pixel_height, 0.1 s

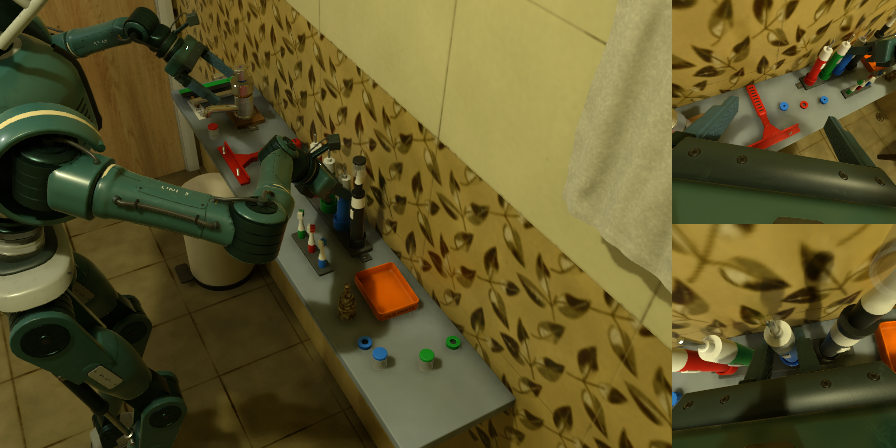R 21 892 1090, 61 70 36, 50 1 -87, 27. L -259 778 1328, 76 64 -10, -13 1 -99, 110. Camera 1003, 0 67 74, 100 0 0

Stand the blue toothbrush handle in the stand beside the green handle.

R344190110500500500514 L220084225
